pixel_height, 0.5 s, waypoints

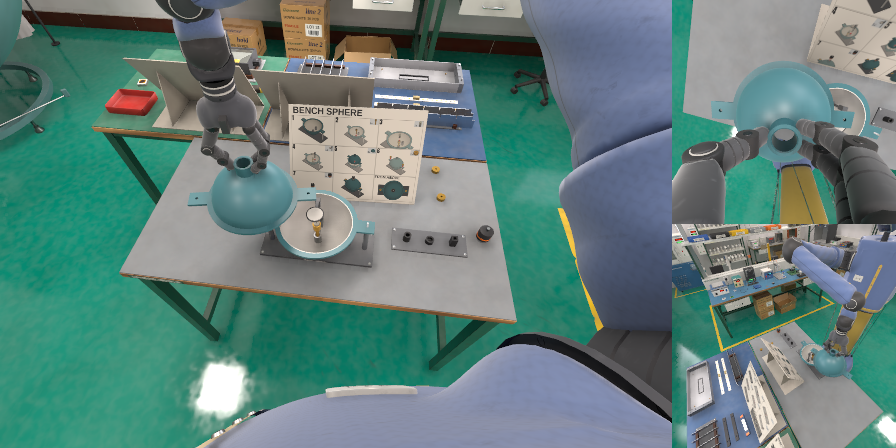R -213 532 540, -1 100 1, 100 1 9, 33, tips 0 -30 176, 15 24 178, -15 27 178. Head -13 55. Camera 871, 0 82 57, 100 0 0

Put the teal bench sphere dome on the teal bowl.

R304170329499521500485t500524491i500483494m500479492
